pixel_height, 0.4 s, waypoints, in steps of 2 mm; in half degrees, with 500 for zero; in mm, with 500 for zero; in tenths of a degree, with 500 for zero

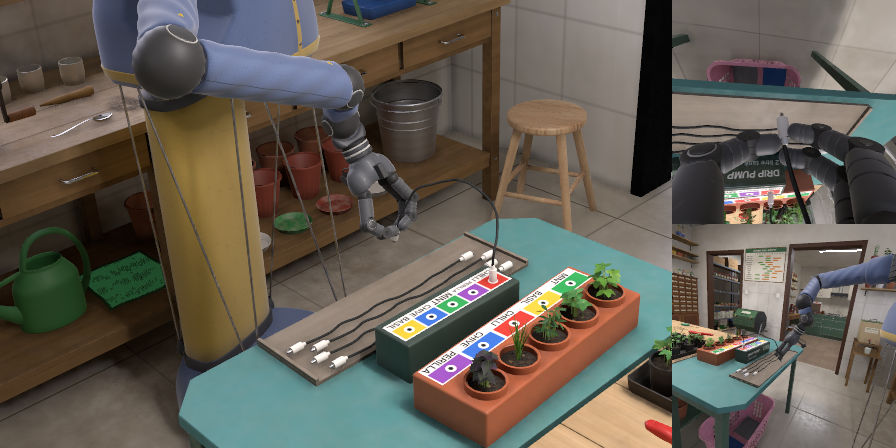R 64 1002 1808, 41 88 -24, 70 -13 70, 2, tips 0 -15 159, 15 13 161, -15 5 158. Base. Camera 1878, -3 47 88, 100 7 0

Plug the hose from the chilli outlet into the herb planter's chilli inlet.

R412219473497496496498t500507496i500492497m500499499 B500500500
